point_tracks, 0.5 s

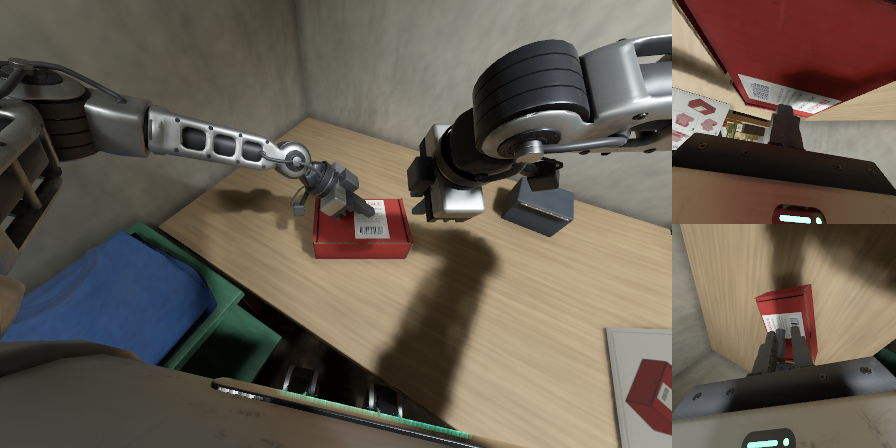R 138 -38 370, -1 24 97, 0 97 -24, 20. L 73 -29 510, 74 41 53, 0 -79 62, 0. Base. Head 10 52. Camera 478, 0 -62 -79
0: (457.7, 163.9, 0.253)
1: (417.3, 188.4, 0.374)
2: (419.5, 211.5, 0.365)
10: (327.1, 183.5, 0.446)
11: (366.8, 206.8, 0.516)
12: (367.7, 213.4, 0.503)
base: (0.000, 0.000, 0.000)
head: (0.180, 0.906)

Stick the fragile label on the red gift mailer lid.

0: (457.5, 163.9, 0.253)
1: (417.2, 188.5, 0.374)
2: (419.3, 211.6, 0.365)
10: (327.3, 187.4, 0.450)
11: (366.8, 210.1, 0.519)
12: (367.6, 216.7, 0.507)
